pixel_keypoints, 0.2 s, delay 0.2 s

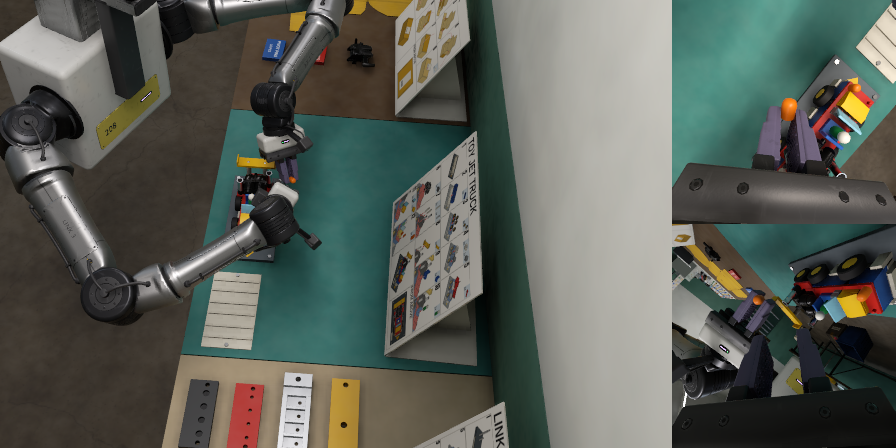R -123 -53 1589, -5 -27 96, -52 83 21, 27. L -105 -109 1692, 16 89 44, -90 31 -31, 11. Base. Camera 2194, 5 -63 -78

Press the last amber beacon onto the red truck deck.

R439483500446447500435475500 L438355488436437481444437476
